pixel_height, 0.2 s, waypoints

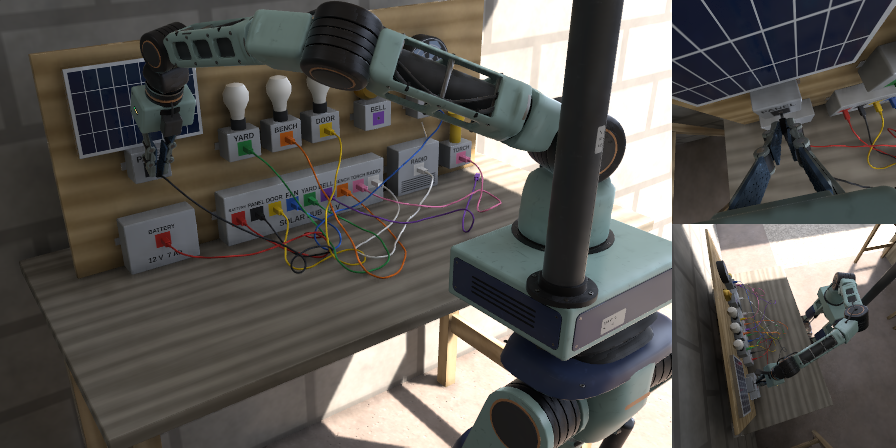R -352 450 1240, -28 86 43, 84 0 54, 11. Base. Camera 684, -1 43 90, 100 3 0

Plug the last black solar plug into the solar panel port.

R155161235500500500489
